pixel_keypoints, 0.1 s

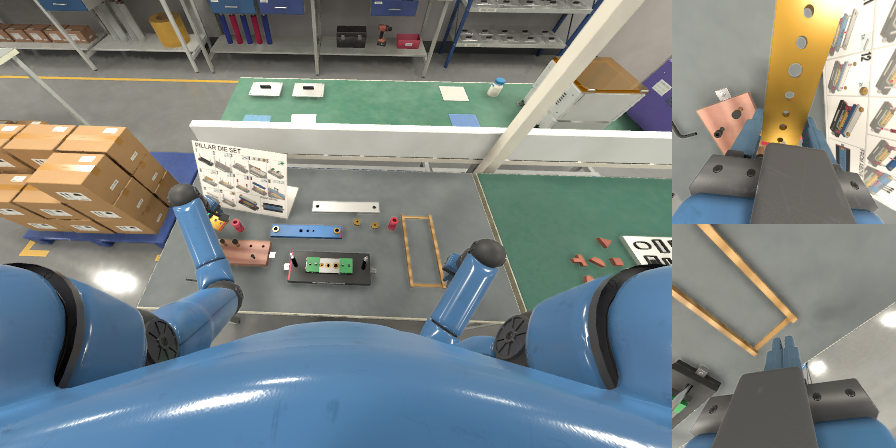R 382 184 760, 0 49 87, 82 50 -28, 5. L -464 -18 855, -13 27 95, 52 -80 30, 56. Base. Head 0 60. Camera 848, 0 -50 -87

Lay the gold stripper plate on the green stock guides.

R629562500606575502616584498 L376480469396483471382500481 B500500500
